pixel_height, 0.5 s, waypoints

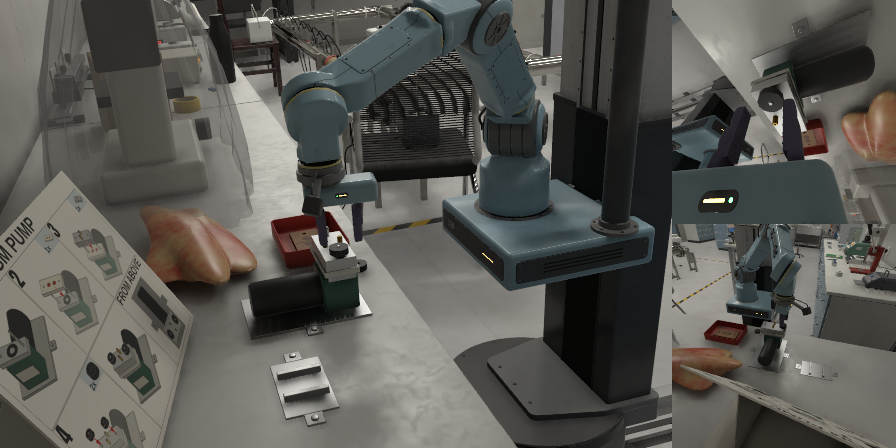R -46 434 961, 1 100 0, -99 1 -11, 40. Camera 570, -3 40 92, 100 8 0

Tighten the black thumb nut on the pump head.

R334237137499368500500
